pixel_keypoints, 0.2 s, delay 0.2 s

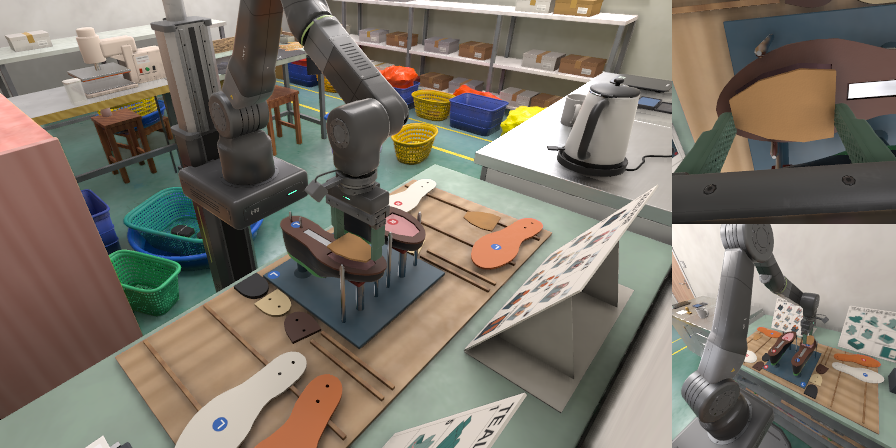R 39 34 785, 4 83 56, -70 -38 60, 84. Base. Camera 650, -3 -83 -56

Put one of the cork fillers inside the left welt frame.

R519455513540553515501521510 B500500500
